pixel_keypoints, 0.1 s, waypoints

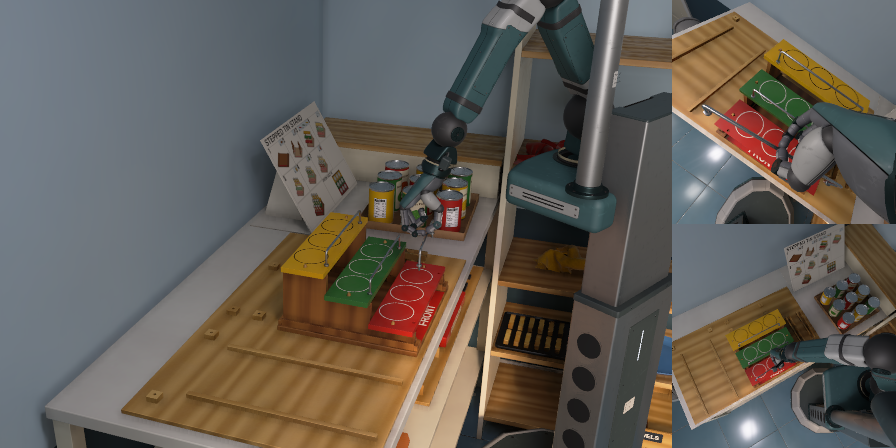R 199 27 1780, 31 95 6, -88 26 39, 0, tips 18 38 106, 20 53 108, 7 45 62. Base. Camera 969, 1 -91 -41

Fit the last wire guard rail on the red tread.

R574475508596550508584555510t501510494i501490494m500500500 B500500500
